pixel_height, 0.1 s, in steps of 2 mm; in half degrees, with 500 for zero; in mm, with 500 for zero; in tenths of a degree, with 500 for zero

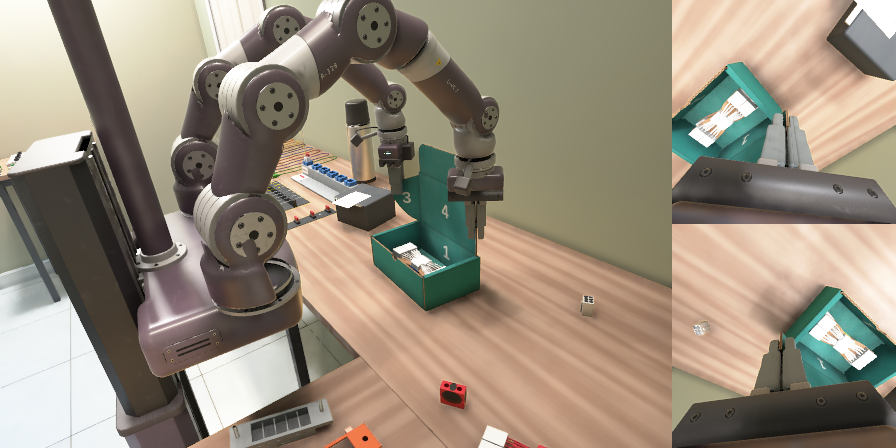R 217 411 746, 3 100 1, -95 2 30, 7. L 100 412 1010, 2 100 2, 40 -2 92, 7. Base. Camera 1461, -6 44 90, 99 13 0

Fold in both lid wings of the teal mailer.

R470229524502519499494 L397189524500481498494 B500500500
